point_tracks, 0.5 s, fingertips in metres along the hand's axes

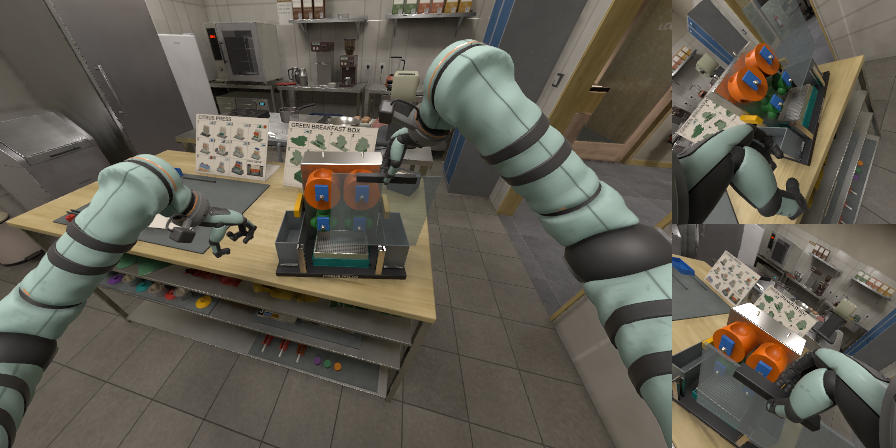R 100 -96 446, -25 74 62, 6 -62 78, 12, tips 12 27 105, 18 51 105, 4 52 105. L -211 53 479, -3 82 57, -61 44 -67, 18, tips 14 -18 91, 14 -61 91, 6 -37 62. Base. Camera 551, 0 -78 -63
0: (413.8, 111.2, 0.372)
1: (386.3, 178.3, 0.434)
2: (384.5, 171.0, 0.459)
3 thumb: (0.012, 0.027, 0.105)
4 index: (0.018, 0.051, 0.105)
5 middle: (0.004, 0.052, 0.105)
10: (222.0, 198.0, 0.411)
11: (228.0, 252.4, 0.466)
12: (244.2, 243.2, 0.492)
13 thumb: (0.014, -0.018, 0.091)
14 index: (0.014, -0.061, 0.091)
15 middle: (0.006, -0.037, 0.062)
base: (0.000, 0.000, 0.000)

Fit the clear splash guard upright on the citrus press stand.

0: (392.0, 113.8, 0.381)
1: (367.8, 177.6, 0.448)
2: (367.5, 173.1, 0.463)
3 thumb: (0.014, 0.037, 0.102)
4 index: (0.017, 0.042, 0.102)
5 middle: (0.004, 0.049, 0.104)
10: (221.9, 198.0, 0.411)
11: (227.9, 252.4, 0.466)
12: (244.2, 243.2, 0.492)
